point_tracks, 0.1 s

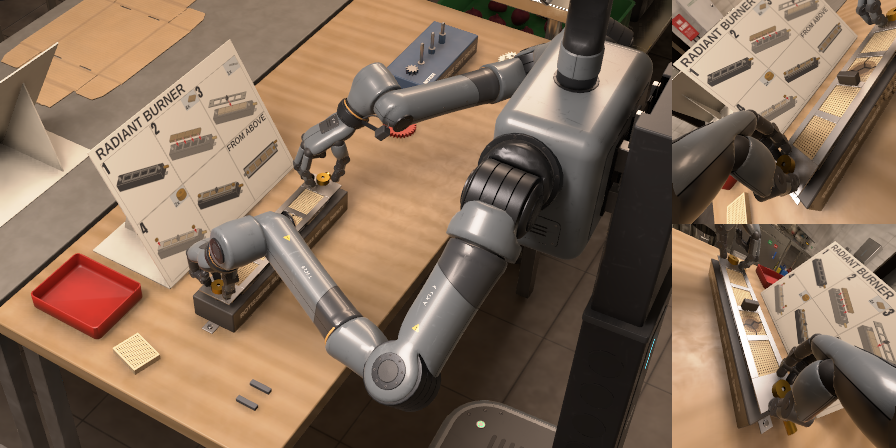R -26 -93 2098, 0 73 68, -99 11 -12, 30, tips 17 23 123, 26 70 125, 6 70 125, -13 40 65. L -206 107 1890, 0 73 69, 59 55 -58, 30, tips 17 -24 124, 26 -70 125, 6 -70 125, -13 -40 66. Camera 2277, 0 -73 -69
0: (321.7, 127.7, 2.016)
1: (334.7, 174.6, 2.101)
2: (309.3, 177.3, 2.095)
3: (0.017, 0.023, 0.123)
4: (0.026, 0.070, 0.125)
5: (0.006, 0.070, 0.125)
6: (-0.013, 0.040, 0.065)
10: (213.3, 234.5, 1.808)
11: (226.0, 291.4, 1.876)
12: (211.1, 275.0, 1.905)
13: (0.017, -0.024, 0.124)
14: (0.026, -0.070, 0.125)
15: (0.006, -0.070, 0.125)
16: (-0.013, -0.040, 0.066)

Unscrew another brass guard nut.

0: (321.1, 128.7, 2.016)
1: (334.2, 178.6, 2.094)
2: (309.4, 174.6, 2.103)
4: (0.025, 0.070, 0.125)
10: (212.8, 234.5, 1.807)
11: (220.3, 293.3, 1.872)
12: (215.9, 273.2, 1.907)
16: (-0.013, -0.040, 0.067)
